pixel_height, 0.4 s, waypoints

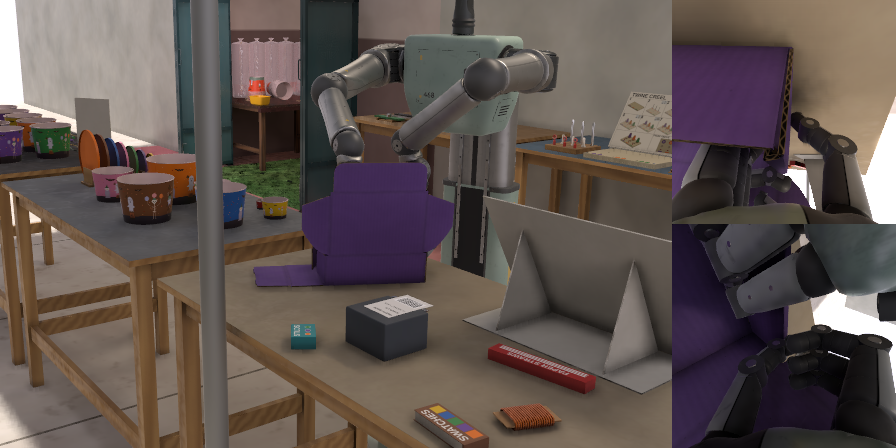R 206 541 1860, 71 70 -11, 70 -68 19, 0, tips 0 11 139, 23 11 108, 0 12 108, -23 11 108. L 202 595 1918, -3 87 -49, 100 7 5, 5, tips 0 15 144, 23 -9 145, 0 -8 147, -23 -6 146. Base. Camera 625, 0 25 97, 100 -1 0

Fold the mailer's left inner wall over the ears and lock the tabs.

R417251067501500501529t500455514i500500500m500500500r500500500 L413259030500500500495t500488495i500506498m500506497r500505498 B500500500
